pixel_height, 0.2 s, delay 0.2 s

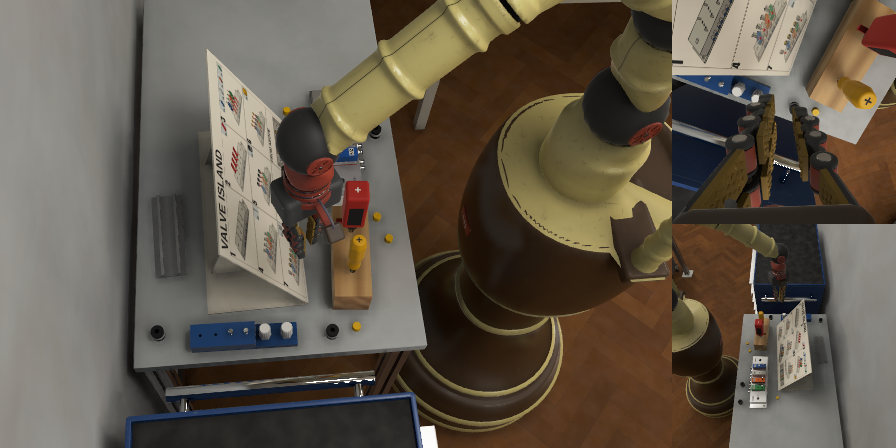R 18 998 491, 1 100 1, 87 -1 50, 15. Base. Camera 1280, 6 89 46, 100 -7 0

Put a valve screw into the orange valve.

R251279246499533501500
